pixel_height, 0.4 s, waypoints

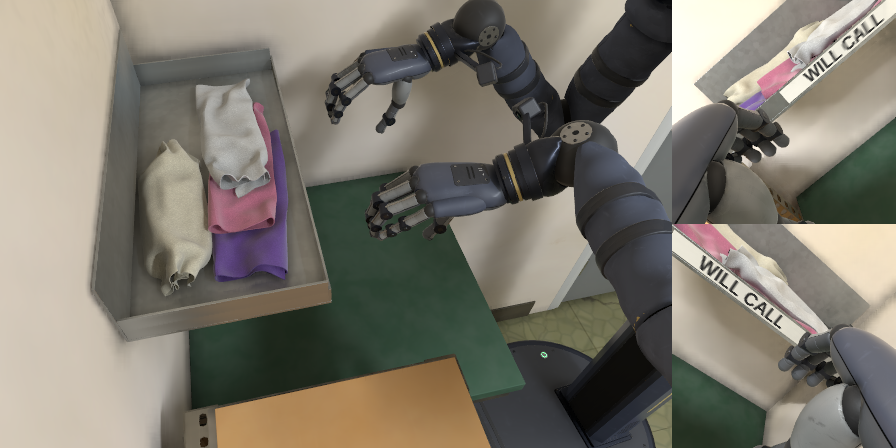R 35 506 640, -43 90 -10, -88 -44 -20, 69, tips 15 5 125, 21 89 125, 4 89 126, -13 90 122, -27 91 109. L 86 505 427, -44 90 0, 90 44 2, 69, tips 15 -5 125, 21 -89 126, 4 -89 126, -13 -90 122, -27 -91 109. Camera 818, 0 76 64, 100 1 0

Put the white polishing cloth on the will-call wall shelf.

done
